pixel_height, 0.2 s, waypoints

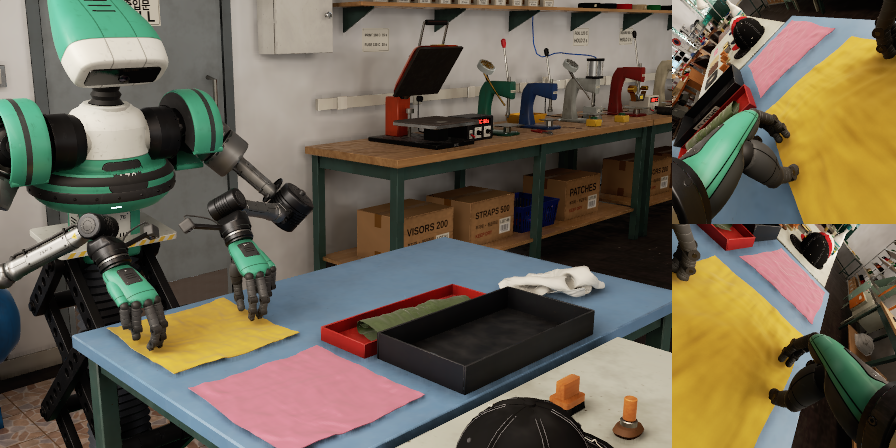R -356 531 1333, 1 100 1, 73 1 -68, 44, tips 15 17 125, 24 77 125, 6 76 125, -10 40 66, -21 39 60. L -183 530 1479, 0 100 -1, -58 0 82, 44, tips 15 -18 124, 24 -76 125, 6 -76 125, -10 -40 67, -21 -39 60. Base. Camera 555, 0 23 97, 100 1 0

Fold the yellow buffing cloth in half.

R145339018500500500499t500500500i500500499m500500500r500500500l500500500 L247310020500500500499t500500500i500500500m500500500r500500499l500500499 B500500500
